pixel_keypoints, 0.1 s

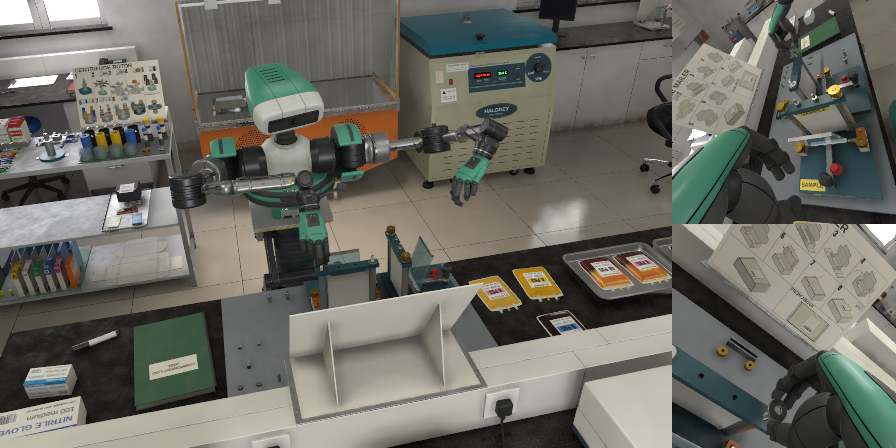R -41 96 1642, 5 85 53, 20 51 -84, 18, tips 15 28 125, 24 62 126, 6 61 126, -10 42 58, -22 41 53. L 382 -75 1756, 4 85 52, 74 -38 55, 24, tips 15 -27 124, 23 -66 126, 7 -67 125, -10 -40 66, -22 -39 59. Base. Camera 1187, -4 -85 -52

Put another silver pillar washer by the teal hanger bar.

R482497501483548497485555505t501507498i498495498m500498499r500500501l500500501 L628407500630456501619466498t500500500i500500500m500500500r500500500l500500499 B500500500
